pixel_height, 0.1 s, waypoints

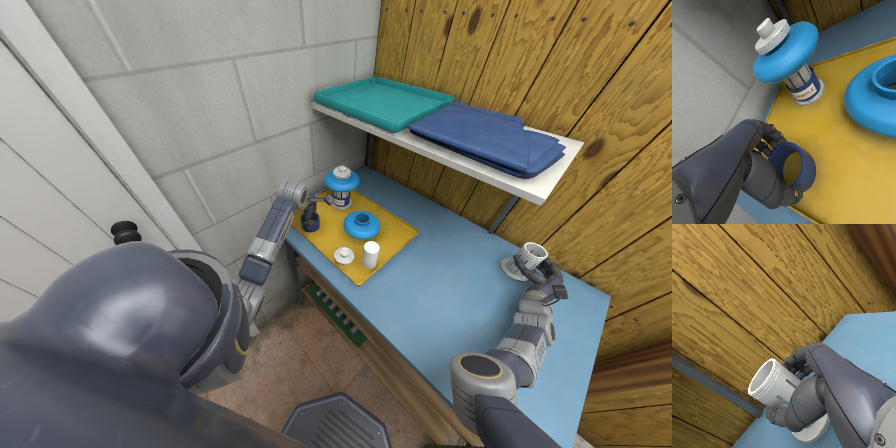R 597 575 402, 1 9 100, 100 0 -1, 54, tips 15 12 124, 21 81 125, 4 81 125, -12 81 122, -27 77 109. L -96 597 606, 0 100 0, -10 0 -99, 64, tips 15 -8 124, 21 -87 125, 4 -88 125, -13 -82 121, -28 -84 109. Base. Camera 647, 0 72 69, 100 0 0

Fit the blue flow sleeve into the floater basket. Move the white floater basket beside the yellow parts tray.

R528256086499500500485t501529494i500485498m500491499r501495499l500500500 L310217049500501500485t502464493i499522498m501512499r501503500l500499500 B500500500
